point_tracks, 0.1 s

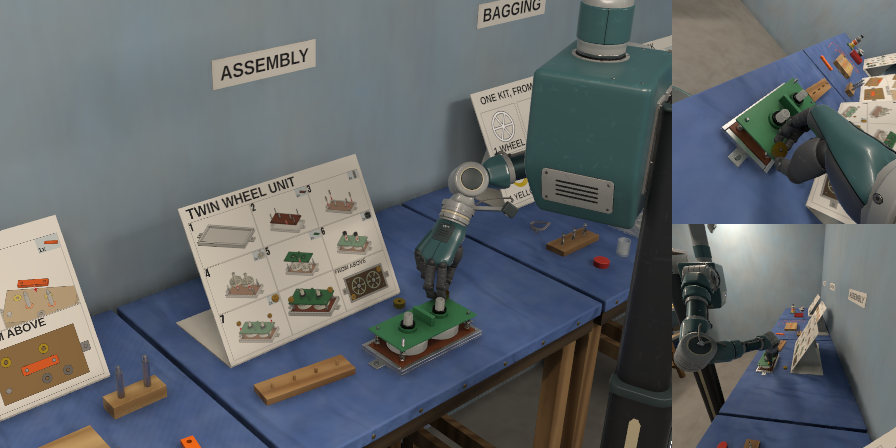R 207 132 1788, -2 90 44, -57 36 -74, 14, tips 11 32 123, 25 62 125, 6 60 124, -10 42 56, -22 41 51. Base. Camera 980, 1 -89 -45
0: (445.6, 236.0, 1.735)
1: (445.5, 287.4, 1.801)
2: (437.1, 294.5, 1.776)
3: (0.011, 0.032, 0.123)
4: (0.025, 0.062, 0.125)
5: (0.006, 0.060, 0.124)
6: (-0.010, 0.042, 0.056)
7: (-0.022, 0.041, 0.051)
base: (0.000, 0.000, 0.000)

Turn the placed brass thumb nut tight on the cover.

0: (446.0, 236.6, 1.734)
1: (444.4, 289.3, 1.795)
2: (439.2, 293.8, 1.779)
3: (0.008, 0.031, 0.123)
4: (0.025, 0.060, 0.125)
5: (0.006, 0.063, 0.125)
6: (-0.010, 0.042, 0.057)
7: (-0.022, 0.041, 0.052)
